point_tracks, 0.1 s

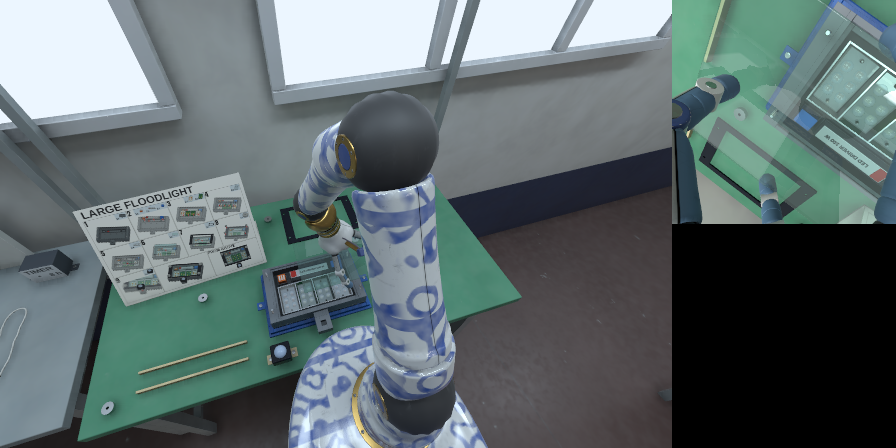R 34 84 783, 34 51 79, -89 44 10, 131, tips 0 -48 149, 83 26 140, -82 26 140. Base. Camera 1605, 0 -64 -77
0: (332.4, 232.5, 0.688)
1: (372.3, 241.5, 0.776)
2: (323.2, 265.2, 0.791)
3: (0.000, -0.048, 0.149)
4: (0.083, 0.026, 0.140)
5: (-0.082, 0.026, 0.140)
base: (0.000, 0.000, 0.000)

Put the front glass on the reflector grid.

0: (313.1, 238.4, 0.676)
1: (353.3, 248.3, 0.764)
2: (308.4, 269.9, 0.777)
3: (0.000, -0.047, 0.149)
4: (0.026, 0.015, 0.147)
5: (-0.026, 0.015, 0.146)
